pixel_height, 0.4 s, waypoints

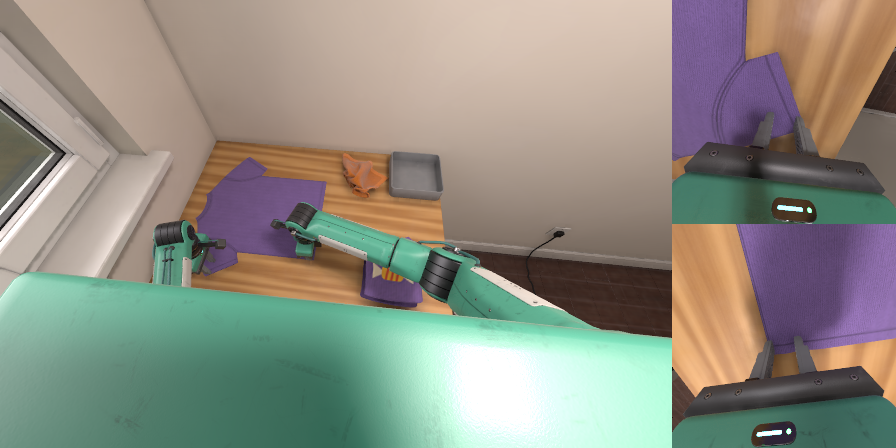R -86 801 354, 0 100 0, 10 0 99, 30. L -409 800 306, 0 100 -1, -9 -1 -100, 30. Base. Head 6 60. Camera 815, 0 87 50, 100 0 0

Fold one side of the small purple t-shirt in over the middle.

R309251011500500500496 L208265011500500500496 B500500500
